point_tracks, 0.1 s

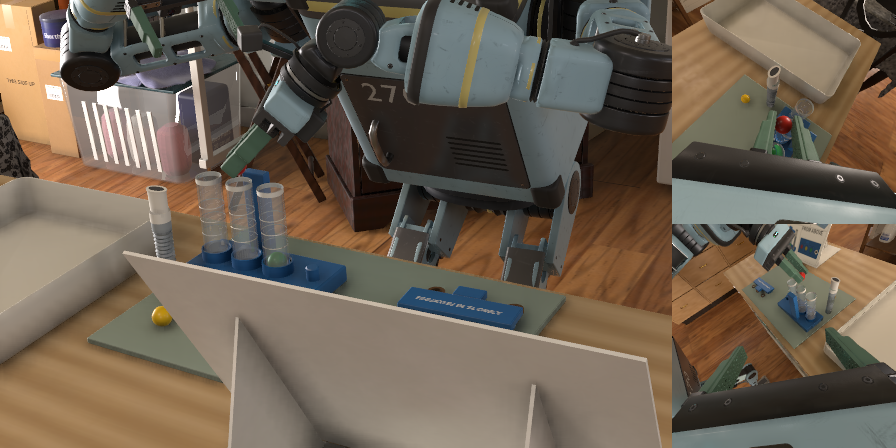R -186 -251 1503, 45 81 -38, -86 28 -42, 110. L -117 -75 1313, -65 65 39, 11 -43 90, 22. Camera 657, -6 -90 -42
0: (161.3, -29.3, 1.548)
1: (239.7, 25.7, 1.530)
2: (151.0, 46.2, 1.476)
10: (300.3, 87.4, 1.266)
11: (238.7, 152.5, 1.332)
12: (231.8, 166.1, 1.294)

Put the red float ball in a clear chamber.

0: (161.3, -29.3, 1.548)
1: (239.7, 25.6, 1.530)
2: (151.0, 46.2, 1.476)
10: (277.0, 87.6, 1.293)
11: (215.9, 153.4, 1.351)
12: (211.9, 159.8, 1.333)
